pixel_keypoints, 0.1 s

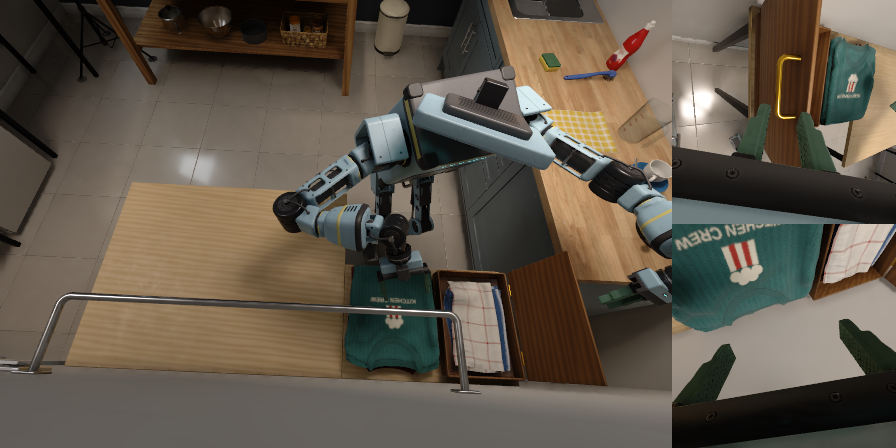R 203 198 897, 25 87 43, 97 -21 -14, 110. L 719 205 816, -55 52 65, -83 -39 -39, 30. Base. Camera 1131, 4 -42 -91

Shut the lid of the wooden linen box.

R562549500 L826589507765611506774619506 B500500500
